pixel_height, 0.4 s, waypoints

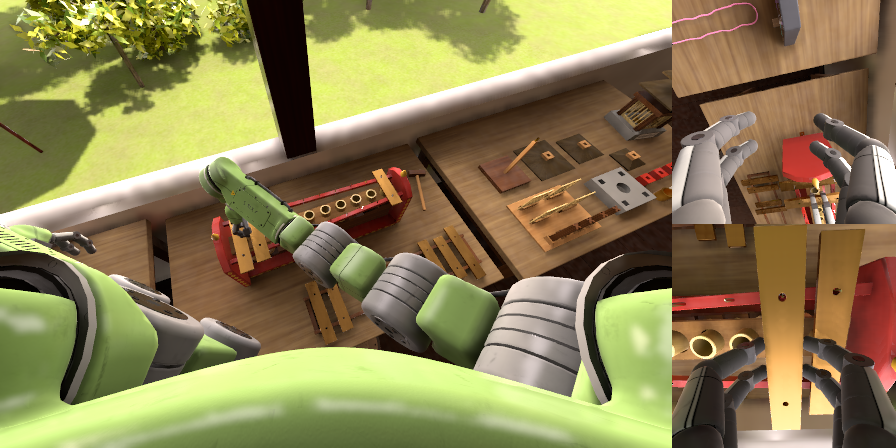R -259 699 345, 0 100 0, -93 0 -37, 37, tips 18 -26 146, 18 27 146, -18 27 146, -18 -26 146. L -596 541 163, 0 100 0, -15 0 99, 64, tips 18 40 147, 18 -39 146, -18 -39 146, -18 40 146. Base. Head 0 63. Camera 928, 0 89 45, 100 0 0

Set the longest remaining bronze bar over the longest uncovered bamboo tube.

R256229207500500500485t500514496i500480493m500480493r500520493 L075266386500500500501t500500500i500500500m500500500r500500500 B500500500
